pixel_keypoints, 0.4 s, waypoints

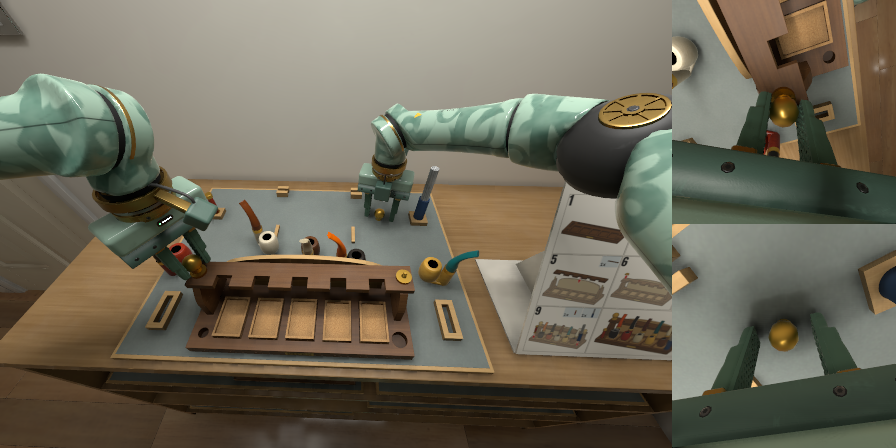R 107 -26 602, 0 68 73, 96 21 -20, 49. L -218 59 373, 0 68 73, -55 61 -57, 25. Base. Camera 454, 0 -68 -73

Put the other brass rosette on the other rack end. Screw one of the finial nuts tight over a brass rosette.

R550421501 L314472510350559540364557476 B500500500
